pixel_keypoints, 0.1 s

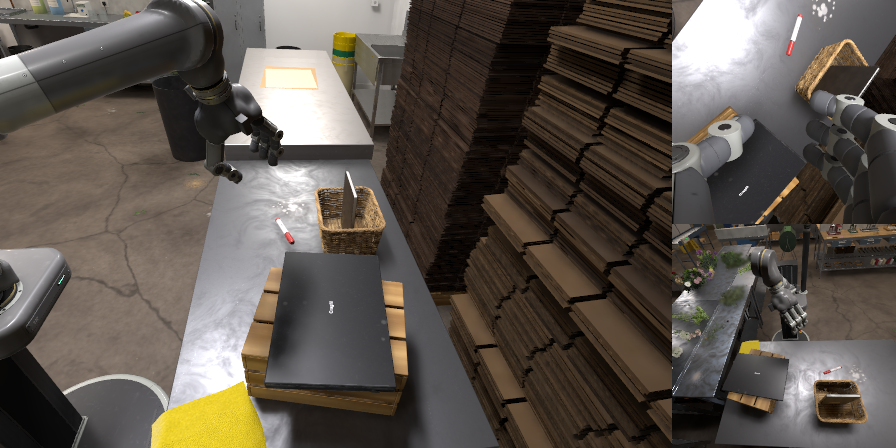R -177 -130 735, 12 48 87, 68 -68 29, 51, tips 0 -42 176, 30 33 178, 0 33 178, -30 33 178. Camera 761, 6 -79 -61

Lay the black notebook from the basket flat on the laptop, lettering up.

R409346551420416553442391539t500508498i500495499m500495499r500495499
